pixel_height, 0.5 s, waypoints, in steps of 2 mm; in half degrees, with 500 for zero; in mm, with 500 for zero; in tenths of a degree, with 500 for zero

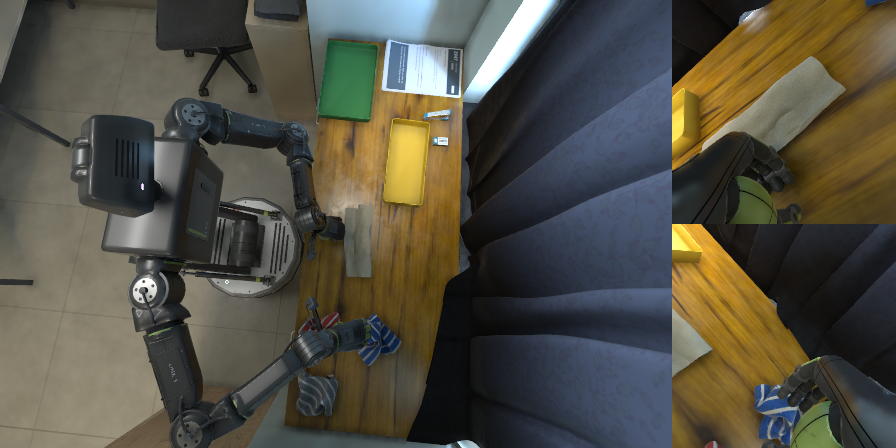R 36 1021 -99, -1 100 0, 98 1 18, 46, tips 15 16 124, 21 77 125, 4 77 125, -13 78 122, -28 79 109. L -31 1148 184, -26 97 2, -97 -26 5, 20, tips 15 -29 124, 21 -65 125, 4 -64 125, -12 -65 122, -28 -68 109. Base. Camera 1922, 0 98 20, 100 0 0

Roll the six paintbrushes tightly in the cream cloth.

R348325450500500500501t500500500i500500500m500500500r500500500l500500500 L335235392501500500501t500500500i500500500m500500500r500499500l500500500 B500500500
